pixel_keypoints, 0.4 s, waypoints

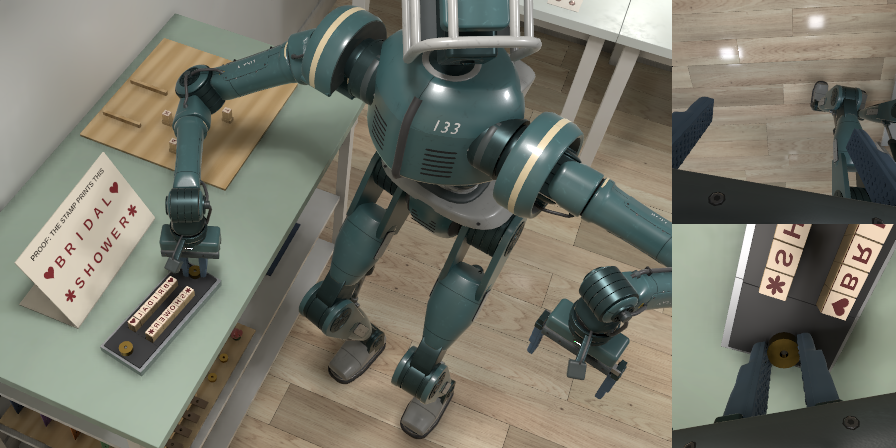R -284 92 1703, -5 61 79, -100 -4 -3, 23. L 359 222 1311, -5 61 79, -78 -52 35, 110. Base. Camera 1456, 5 -61 -79

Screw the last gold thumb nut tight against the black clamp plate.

R354514499363575494354558504 L751653500 B500500500
